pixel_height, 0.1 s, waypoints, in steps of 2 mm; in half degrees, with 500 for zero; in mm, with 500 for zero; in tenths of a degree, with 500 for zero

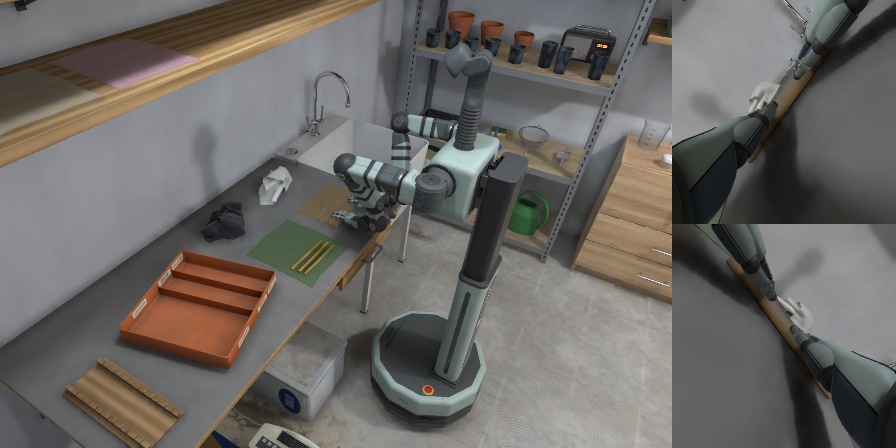R 160 1215 1607, -36 92 14, -86 -39 33, 25, tips 47 87 62, 22 121 81, 4 129 86, -15 122 82. L 90 1212 1490, -26 93 26, 67 36 -65, 25, tips 46 -87 62, 22 -121 81, 3 -128 86, -15 -122 82. Base. Camera 2039, 2 62 78, 100 -3 0

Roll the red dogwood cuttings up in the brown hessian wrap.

R364213411499500499501t500500500i500500500m500499501r500499501 L348229413500500500501i500500500r500500500 B500501500
